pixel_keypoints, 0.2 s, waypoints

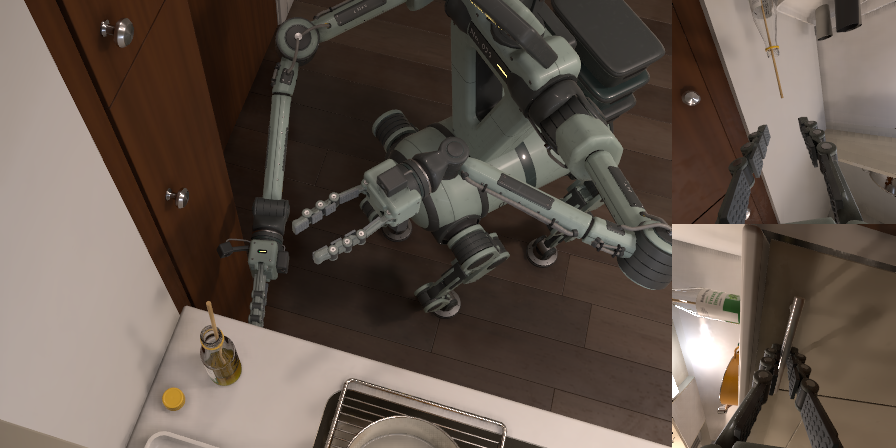R -152 193 1525, -9 91 -42, 1 42 91, 11. L -31 19 1182, -84 49 -25, 55 75 -37, 45. Camera 1762, 0 -45 -90

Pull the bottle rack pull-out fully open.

R428561501419647505420652498 L545460500490544500466493500
